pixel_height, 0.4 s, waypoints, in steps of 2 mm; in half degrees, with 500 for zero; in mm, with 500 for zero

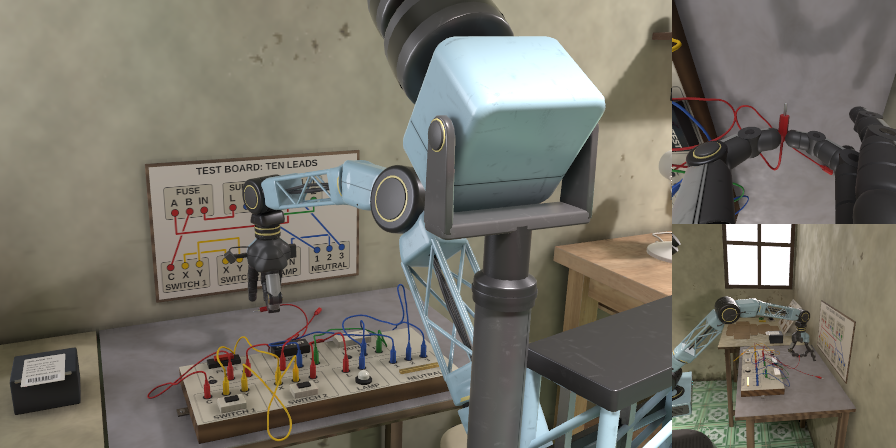R -157 618 1458, 1 100 1, -26 -1 96, 4, tips 0 -16 158, 30 94 177, 0 12 160, -30 95 176. Camera 1519, 0 27 96, 100 0 0

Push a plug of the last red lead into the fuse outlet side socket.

R251310450506442496496t500509495i500500500m500485491r500500500
